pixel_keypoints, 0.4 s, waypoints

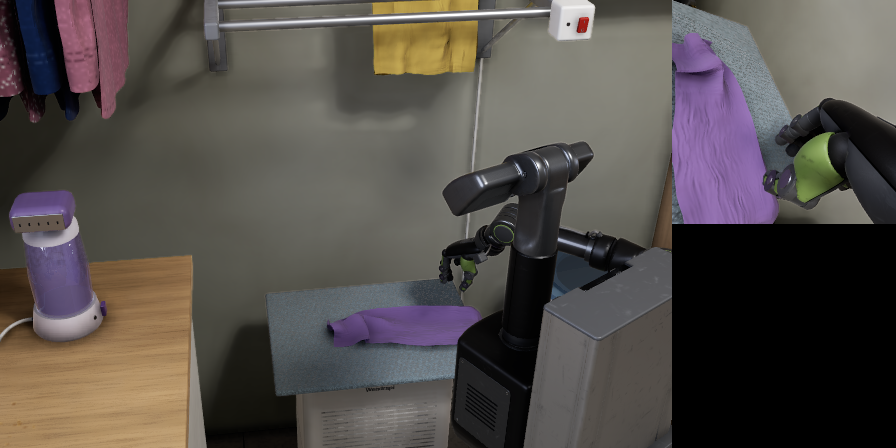R 261 125 1810, -2 87 49, -67 -37 64, 30, tips 17 29 112, 25 76 114, 7 74 114, -12 46 63, -26 44 57. Camera 1149, -1 -87 -50

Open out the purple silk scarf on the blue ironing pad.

R583520529587600520576583529t500498501i500498500m500499500r500500501l500500500
